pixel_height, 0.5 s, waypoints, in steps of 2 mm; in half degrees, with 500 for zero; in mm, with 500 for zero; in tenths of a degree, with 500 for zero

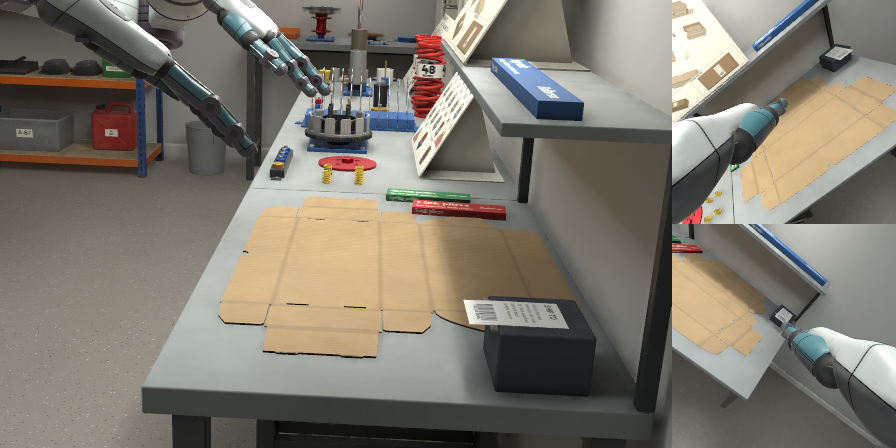R -218 207 920, -9 100 -3, 99 9 5, 34, tips 72 128 91, 37 175 123, 6 190 125. L -143 222 1451, -9 100 3, -99 -9 15, 33, tips 72 -128 92, 37 -172 126, 7 -190 126. Base. Camera 1221, 1 29 96, 100 -4 0

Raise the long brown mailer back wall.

R179180486500491507499i500501498m500500501 L271111480501507507501t500500501i501496495m500500500 B500500500
